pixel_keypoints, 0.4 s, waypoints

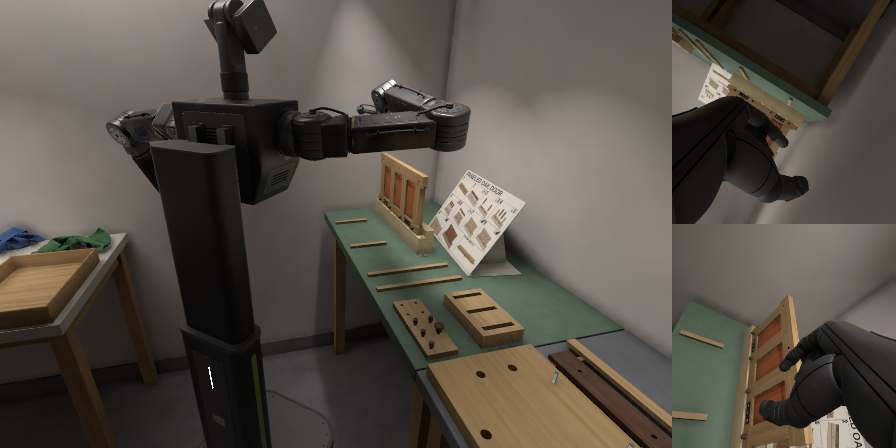R 158 -274 1207, 2 88 48, 18 -48 86, 22, tips 13 16 104, 13 63 105, 5 37 62, -9 34 55, -18 32 50. L -484 -116 1497, 48 -34 81, -80 -56 24, 22, tips 12 -16 105, 12 -63 105, 6 -36 62, -8 -33 56, -18 -33 50. Base. Camera 640, 0 -92 -39

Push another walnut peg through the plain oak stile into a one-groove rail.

R546326501544383497545376504t500500500i500501500m500500500r500500500l500500500 L364471500382453501391463499i500500500m500500500r500500500l500500500 B451523379
